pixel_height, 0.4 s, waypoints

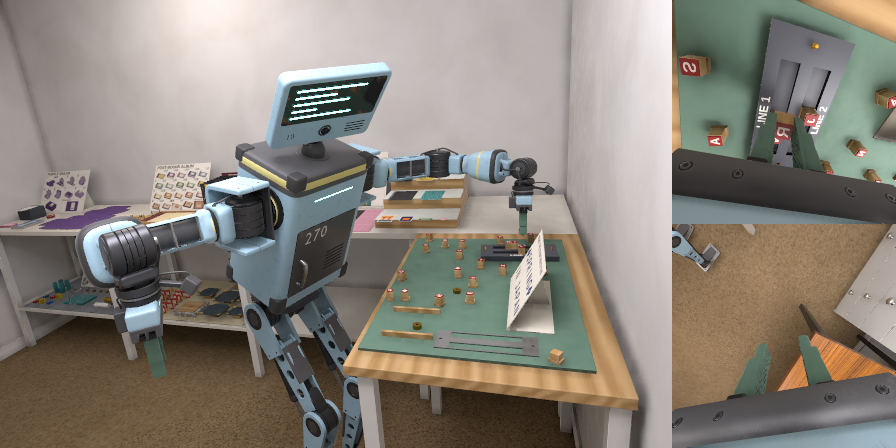R -354 421 693, 1 100 0, 34 0 -94, 36. L 573 542 1491, -6 99 -13, -29 -15 -95, 19. Base. Camera 633, -3 29 96, 99 11 0

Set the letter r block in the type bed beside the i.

R158362213 L522236067500500500481 B500500500
